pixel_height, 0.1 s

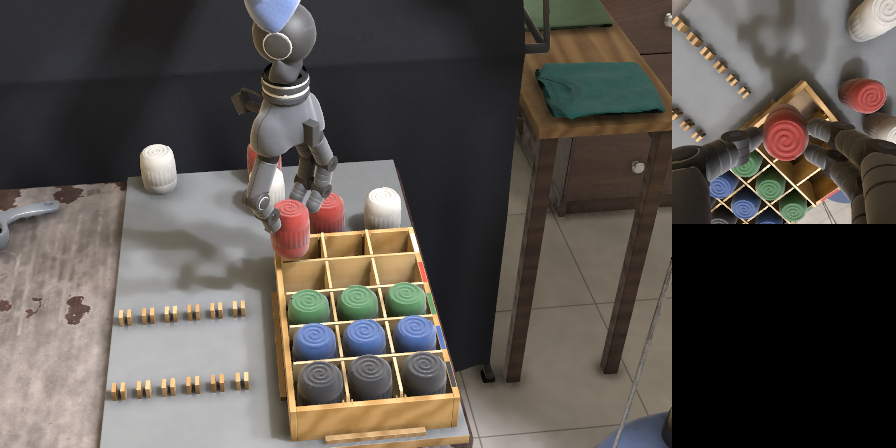R -69 799 1067, -1 100 0, 62 1 78, 45, tips 0 -34 177, 15 34 178, -15 34 178. Camera 972, 0 61 79, 100 1 0

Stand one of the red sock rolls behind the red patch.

R299220172500500500486t500503499i500497499m500498500
